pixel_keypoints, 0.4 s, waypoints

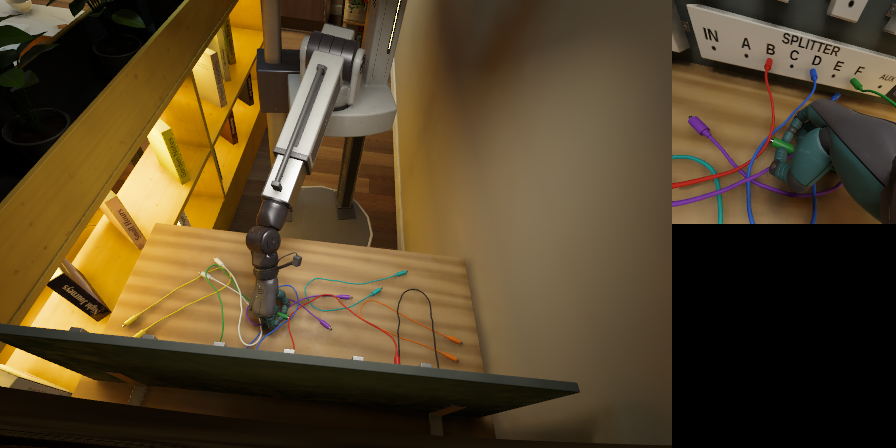R -146 258 913, 31 66 68, -33 75 -57, 0, tips 19 34 105, 20 54 102, 7 35 83, -8 30 75, -17 31 67. Base. Camera 899, 9 -58 -81

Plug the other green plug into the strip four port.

R418597488442625492436639487t501521486i504482486m500498494r500498494l502499494 B499500500
